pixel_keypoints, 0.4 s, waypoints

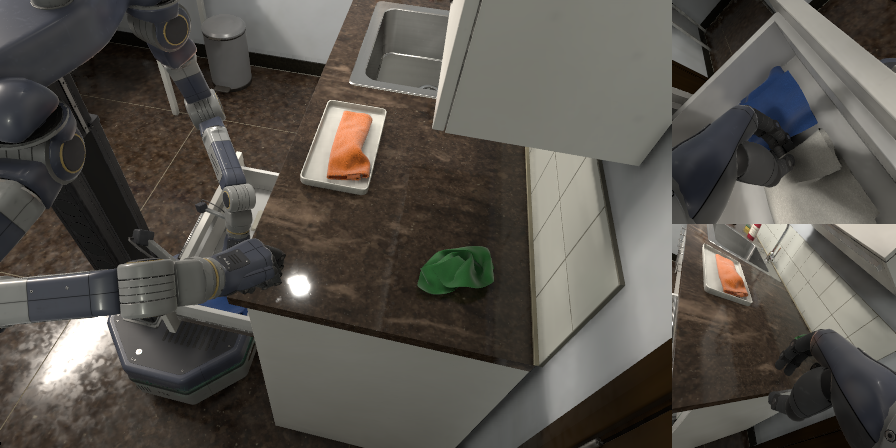R -129 92 792, 16 46 87, 72 -66 21, 29, tips 14 25 125, 24 69 126, 6 69 125, -10 40 66, -21 39 60. L -280 123 1309, 1 44 90, 22 -88 43, 0, tips 16 -43 122, 23 -57 125, 6 -56 124, -10 -43 56, -22 -42 51. Base. Camera 1761, 3 -62 -79

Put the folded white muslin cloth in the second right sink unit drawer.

R399534500411595499435562501t500500500i500498500m500499500r500500499l500500500 L387550485400560491397574490t501487495i499508497m500507497r500500500l500500500 B500500500
